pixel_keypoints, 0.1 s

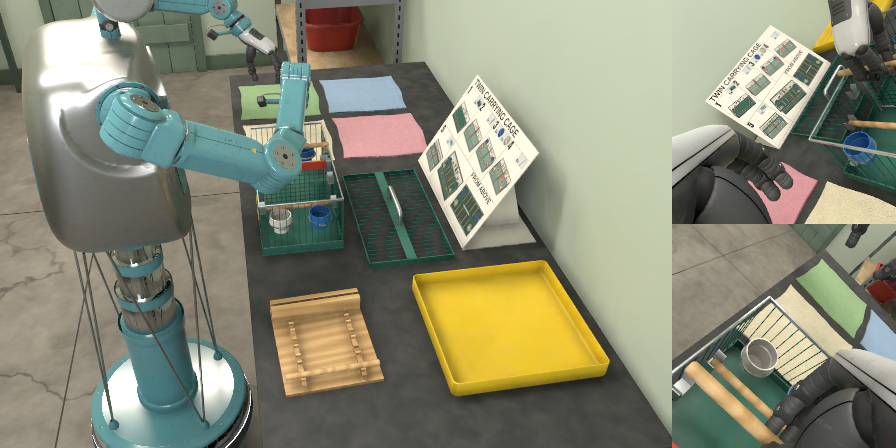R -116 -204 1741, 4 91 41, -15 -40 90, 7, tips 15 35 124, 21 56 125, 4 56 125. L -195 -414 1898, 9 81 58, -94 -12 31, 56, tips 15 -12 125, 21 -82 126, 4 -82 126. Base. Camera 1855, -1 -80 -60

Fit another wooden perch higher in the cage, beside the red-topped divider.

R450318505454388507453385503t502518494i499489496m500493497 L424218500419279499441281501t500500500i500500500m500500500 B500500500
